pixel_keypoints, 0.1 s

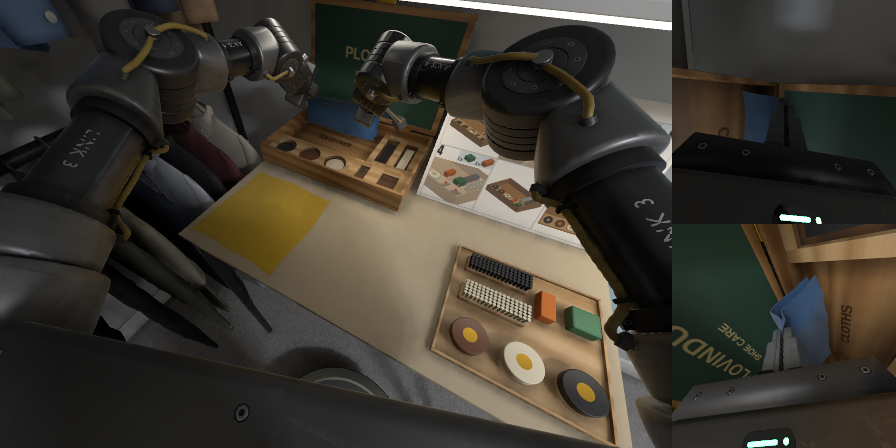R 96 -327 685, 8 -29 95, -45 84 30, 2. L -85 -406 748, 8 -29 95, 45 -85 -29, 3. Base. Head 10 52. Camera 1378, 0 -62 -79

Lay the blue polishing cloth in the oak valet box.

R539318543538324535535331532 L469292537479296527475312532 B500500500
